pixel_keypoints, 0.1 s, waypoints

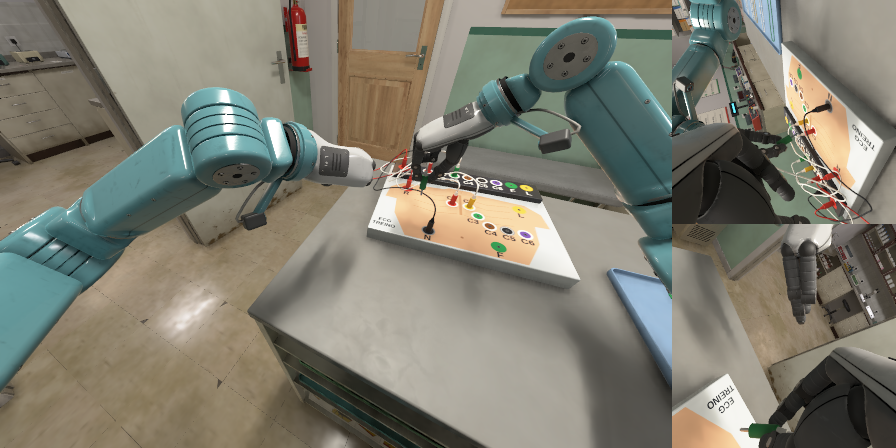R 173 -94 434, 5 52 85, -98 -14 14, 0, tips 16 36 124, 17 57 126, 7 45 63. L 23 -90 394, 11 -19 98, -99 -9 9, 9, tips 15 -30 125, 15 -64 125, 7 -44 74. Base. Head 0 43. Camera 388, 0 -73 -68

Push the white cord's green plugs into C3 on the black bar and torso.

R674372548643435555635433556t502515495i502484494m500500500 L559399657549410614566413604t500501500i500500500m499501500 B500500500 E501500
